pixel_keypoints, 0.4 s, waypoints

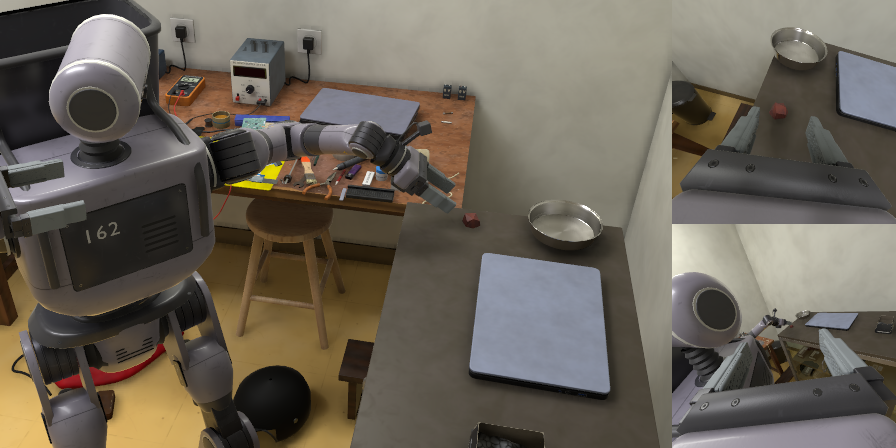R -379 -48 1079, 85 -24 47, 51 60 -62, 94. L 232 -59 1604, 81 53 26, -10 57 -82, 66. Camera 943, 1 -82 -58

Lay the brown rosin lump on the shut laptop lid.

R143477500 L591441517637503518634469517
